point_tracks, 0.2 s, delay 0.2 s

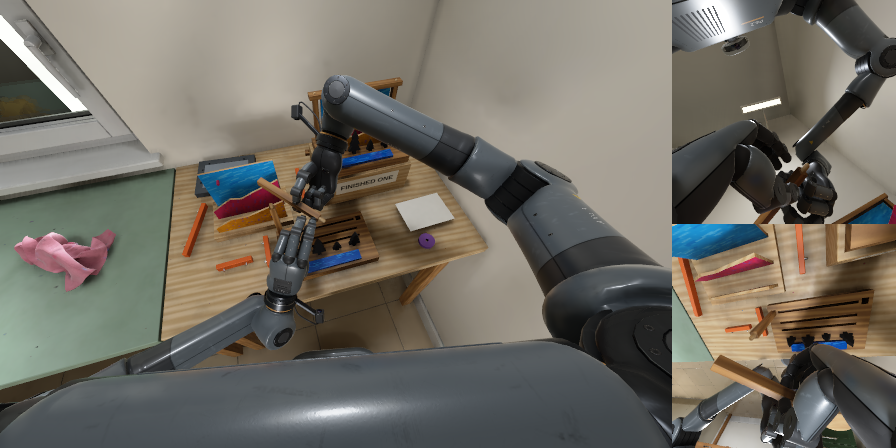R -83 -33 504, -50 78 -38, 12 50 86, 2, tips 17 32 107, 25 57 109, 6 45 64, -14 43 56. L -57 8 488, 23 -90 36, -10 35 93, 29, tips 16 -24 124, 26 -70 125, 6 -69 124, -13 -40 66. Base. Head -4 57. Camera 637, 0 -54 -84
0: (324.7, 166.6, 0.550)
1: (293.1, 203.9, 0.494)
2: (295.9, 209.9, 0.514)
3: (0.017, 0.032, 0.107)
4: (0.025, 0.057, 0.109)
5: (0.006, 0.045, 0.064)
6: (-0.014, 0.043, 0.056)
10: (288.1, 287.3, 0.444)
11: (306.3, 231.0, 0.511)
12: (306.1, 222.8, 0.465)
13: (0.016, -0.024, 0.124)
14: (0.026, -0.070, 0.125)
15: (0.006, -0.069, 0.124)
16: (-0.013, -0.040, 0.066)
base: (0.000, 0.000, 0.000)
head: (-0.076, 1.003)

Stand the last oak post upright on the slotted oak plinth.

0: (324.6, 166.8, 0.550)
1: (293.4, 204.5, 0.496)
2: (295.9, 209.9, 0.513)
3: (0.019, 0.040, 0.103)
4: (0.024, 0.048, 0.103)
6: (-0.013, 0.043, 0.056)
10: (289.2, 282.1, 0.445)
11: (306.9, 227.0, 0.513)
12: (306.6, 218.0, 0.468)
13: (0.017, -0.025, 0.124)
14: (0.025, -0.069, 0.125)
15: (0.006, -0.069, 0.125)
